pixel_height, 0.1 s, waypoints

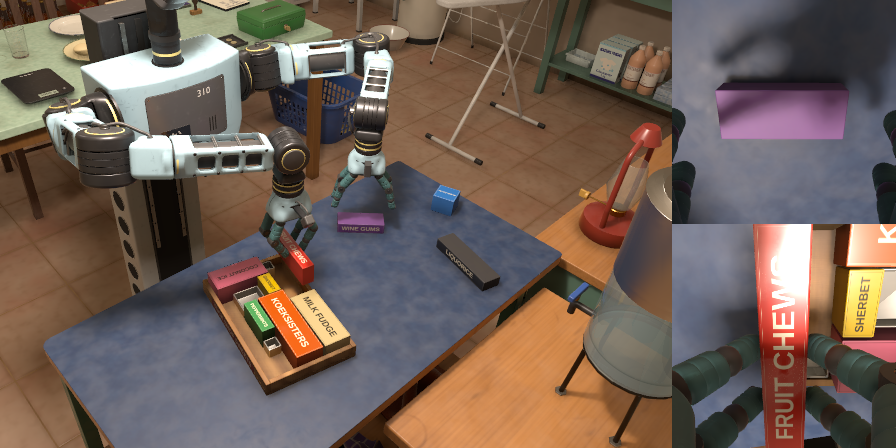R -55 802 943, 2 100 0, -86 2 -51, 21, tips 19 -18 130, 19 18 130, -19 18 130, -19 -18 130. L 105 828 1146, 0 100 0, 100 0 1, 112, tips 19 66 131, 19 -66 131, -19 -66 131, -19 66 131. Base. Camera 913, 3 62 78, 100 -5 0

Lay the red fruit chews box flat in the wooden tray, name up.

R288243110499500500485t500509497i500483493m500483493r500516494 L362197085500500501500i500499500r500500500 B500500500
